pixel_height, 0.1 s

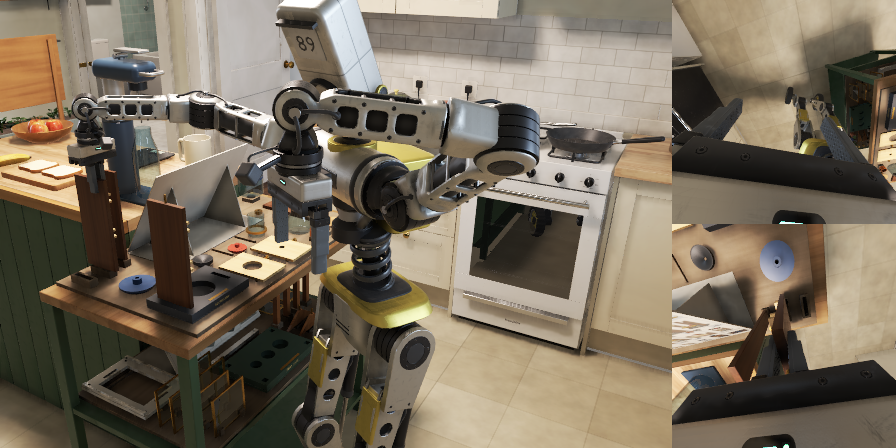R -612 533 1509, 1 100 0, -50 0 -86, 12. L -49 379 814, 0 100 0, -50 0 86, 110. Base. Camera 804, 0 38 92, 100 -1 0

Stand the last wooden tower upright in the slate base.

R096180289500500500489 L298248425 B500500500
